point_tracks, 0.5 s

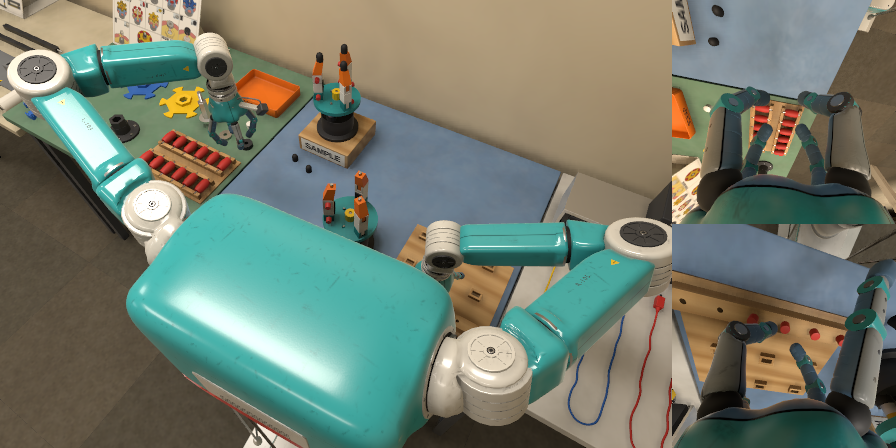R 199 160 944, 2 57 82, -48 -72 51, 24, tips 0 -19 123, 93 0 111, 0 19 123, -94 0 110. L -236 -205 1010, 2 57 82, 43 74 -52, 44, tips 0 29 123, 29 0 123, 0 -29 123, -29 0 123. Base. Camera 932, -2 -57 -82
0: (434.4, 269.2, 0.846)
1: (430.9, 303.4, 0.933)
2: (419.2, 287.3, 0.955)
3: (0.000, -0.019, 0.123)
4: (0.093, 0.000, 0.111)
5: (0.000, 0.019, 0.123)
6: (-0.094, 0.000, 0.110)
10: (223.3, 94.9, 0.912)
11: (239.6, 144.9, 0.994)
12: (231.1, 127.8, 1.027)
13: (0.000, 0.029, 0.123)
14: (0.029, 0.000, 0.123)
15: (0.000, -0.029, 0.123)
16: (-0.029, 0.000, 0.123)
base: (0.000, 0.000, 0.000)

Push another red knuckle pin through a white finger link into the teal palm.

0: (431.8, 274.0, 0.864)
1: (427.7, 305.9, 0.953)
2: (418.0, 292.4, 0.972)
3: (0.000, -0.016, 0.123)
4: (0.095, 0.000, 0.109)
5: (0.000, 0.014, 0.123)
6: (-0.096, 0.000, 0.108)
10: (223.2, 94.9, 0.911)
11: (239.6, 145.0, 0.993)
12: (231.1, 127.8, 1.027)
